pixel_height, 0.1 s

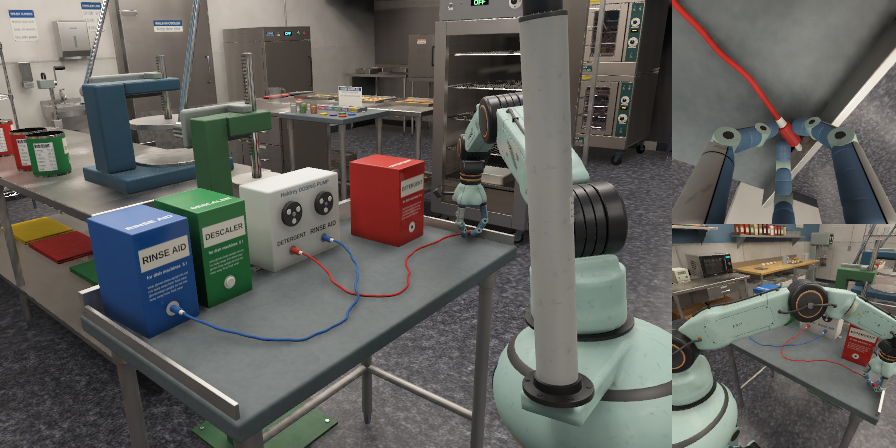R 367 552 1511, -1 100 1, 68 0 73, 17, tips 0 -15 146, 16 10 146, -14 7 145. Base. Camera 576, -1 32 95, 100 3 0

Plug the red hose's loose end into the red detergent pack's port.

R466228032500500500485t500504498i493494496m504501499 B500500500
